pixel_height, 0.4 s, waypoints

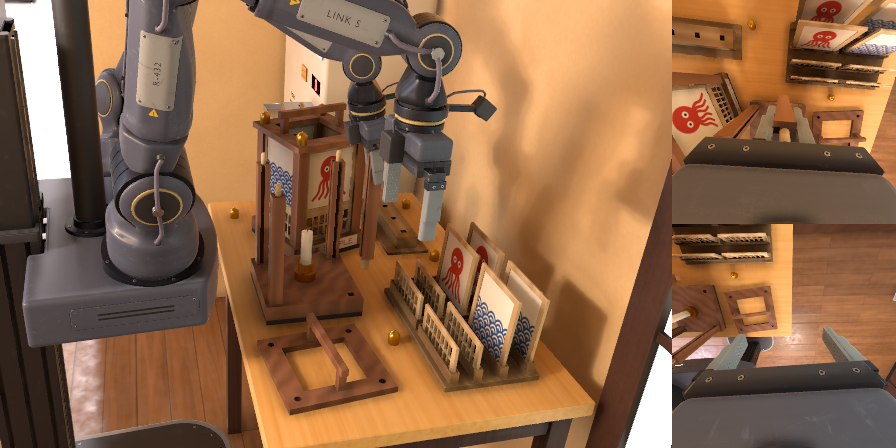R 123 392 844, 0 100 0, 32 0 -95, 110. L 108 491 1216, 20 98 6, 26 0 -97, 24. Base. Camera 756, 3 44 90, 100 -6 0

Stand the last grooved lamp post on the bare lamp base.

R407210364500500500500 L362189260500499500476 B500500500
